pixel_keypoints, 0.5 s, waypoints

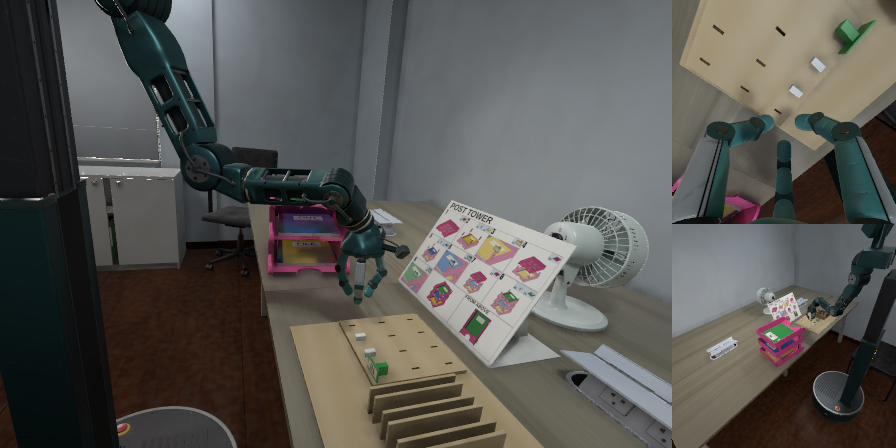R 50 150 759, -7 96 28, -91 5 -40, 31, tips 0 -23 153, 21 12 153, -21 12 153. Base. Camera 1211, 7 -96 -27

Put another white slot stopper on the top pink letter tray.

R532563476536639471517641481i500500500m500500500 B500500500
